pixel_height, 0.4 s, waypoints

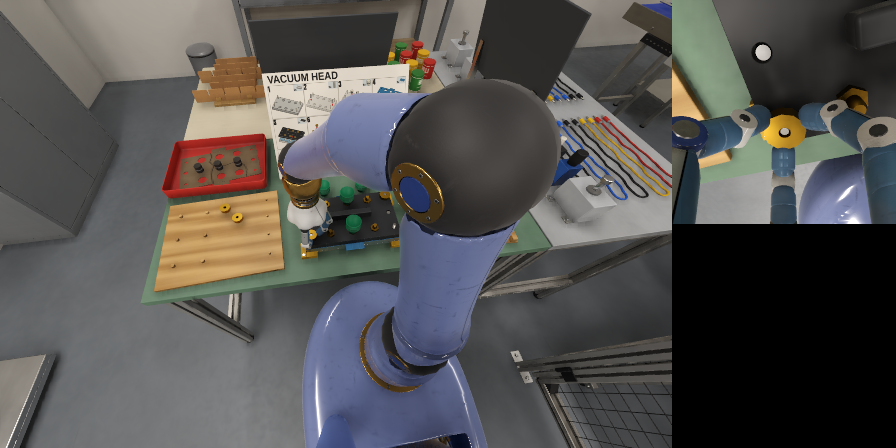R -65 572 334, 0 100 0, 80 0 -60, 24, tips 0 -19 146, 18 10 146, -18 10 146. Base. Head -9 57. Camera 635, 0 84 54, 100 0 0

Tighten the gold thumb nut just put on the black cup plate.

R310233063500450500505t500497500i503502500m497502500 B500499500 E500499
